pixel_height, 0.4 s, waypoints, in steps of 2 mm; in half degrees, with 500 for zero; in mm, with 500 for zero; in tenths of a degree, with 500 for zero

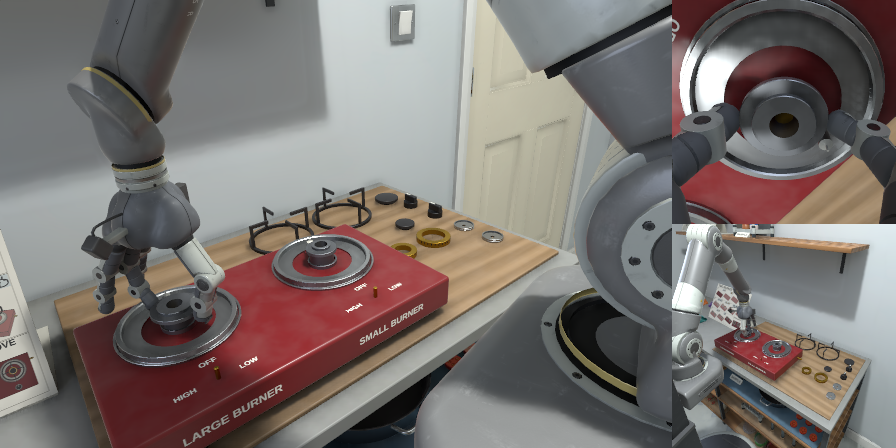R -246 352 511, -2 100 2, -94 -3 35, 65, tips 0 -45 176, 30 95 176, 0 43 178, -30 95 176. Base. Camera 1289, -3 43 90, 100 6 0

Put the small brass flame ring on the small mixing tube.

R178277485500500500503t500498500i500516491m500501500r500517491
